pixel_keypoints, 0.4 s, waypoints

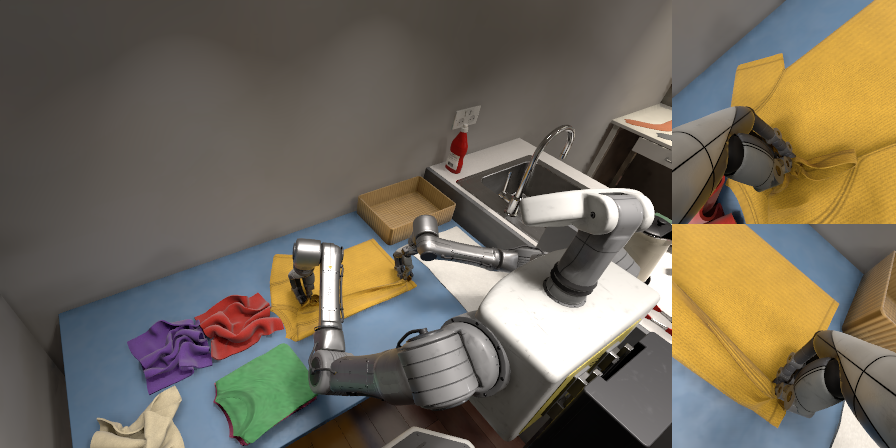R 248 189 1406, 17 93 34, -50 -21 84, 0, tips 20 55 129, 25 64 137, 5 60 135, -11 54 131. L -90 243 1310, 17 93 33, 50 21 -84, 0, tips 20 -59 128, 27 -66 137, 5 -55 134, -11 -53 131. Base. Camera 1081, 5 -75 -66

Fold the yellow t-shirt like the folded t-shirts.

R565532501571580500567577500t503528482i495472487m500486493r500500500 L465562504473612503471609503t502476484i493531486m500509495r500500500 B500500500
